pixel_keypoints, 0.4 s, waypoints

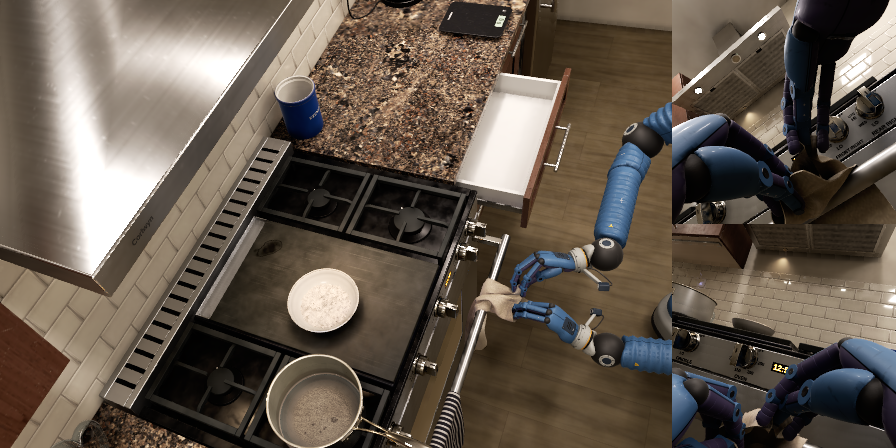R 490 177 1656, -65 70 29, -76 -58 -30, 0, tips 9 46 141, 22 36 139, 6 54 147, -11 42 138. L 489 226 1672, -75 -12 65, 49 57 66, 0, tips 8 -36 143, 16 -45 143, 5 -50 145, -11 -42 138. Camera 2310, -17 -59 -79

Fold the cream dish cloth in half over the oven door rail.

R719554501687603500682596500t508526495i497494496m500481490 L725640502682627501680622501t509470495i503517491m501513493r500499500
